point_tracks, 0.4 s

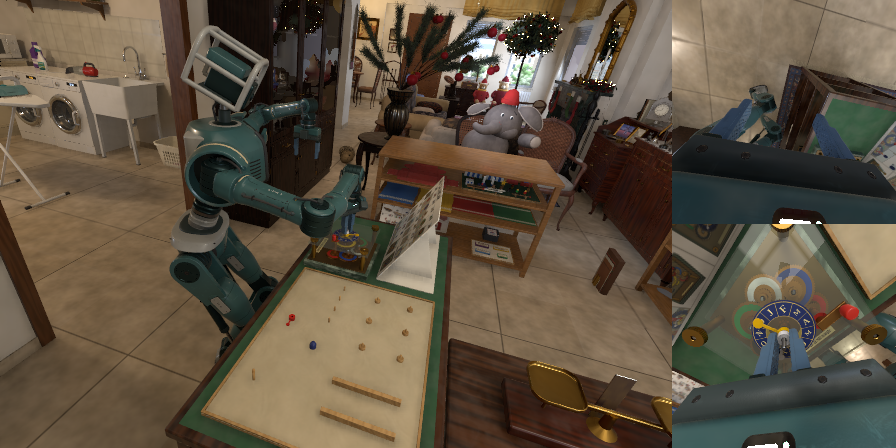R 39 19 1240, -9 88 47, -77 24 -59, 16. L -133 -313 1560, -9 88 47, 95 22 -24, 86. Base. Camera 714, 9 -88 -47
0: (349.6, 197.6, 1.183)
1: (349.7, 227.1, 1.251)
2: (342.1, 229.6, 1.229)
10: (306.7, 126.0, 1.504)
11: (316.4, 155.1, 1.548)
12: (294.5, 151.0, 1.573)
base: (0.000, 0.000, 0.000)

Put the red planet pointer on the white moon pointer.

0: (349.6, 197.6, 1.183)
1: (351.9, 226.3, 1.257)
2: (339.7, 230.4, 1.223)
